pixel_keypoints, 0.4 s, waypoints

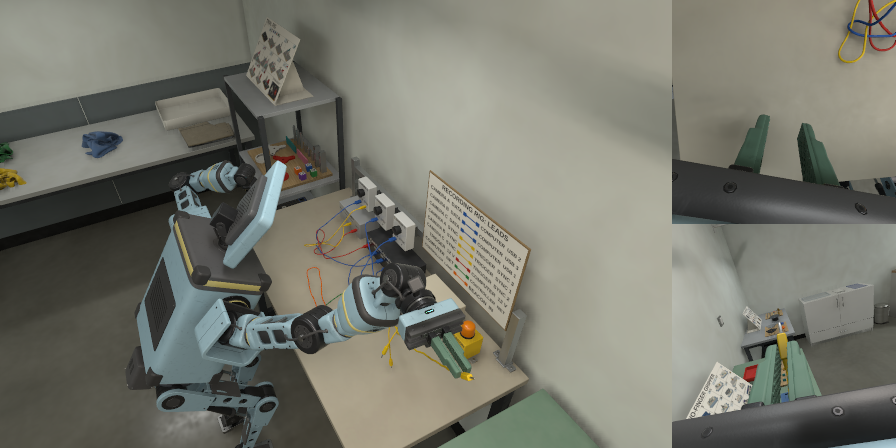R 209 242 766, 36 61 -71, -93 26 -25, 9. L -287 -54 1944, 37 68 63, 19 61 -77, 31. Base. Camera 1310, -4 -78 -63

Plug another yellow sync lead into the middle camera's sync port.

R587611467629687461618693464 L417436485432473486431463486 B500500500
